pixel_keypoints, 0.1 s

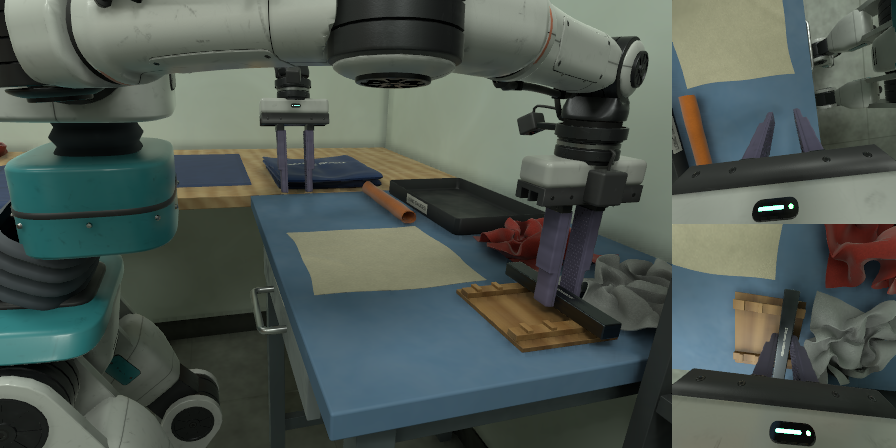R 271 84 540, -3 95 31, 97 -5 24, 24. L -77 -74 868, 3 99 12, -97 6 -25, 36. Base. Camera 1087, 3 -95 -31

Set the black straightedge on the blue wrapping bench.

R738444493711588499725586488 L458350500 B500500500
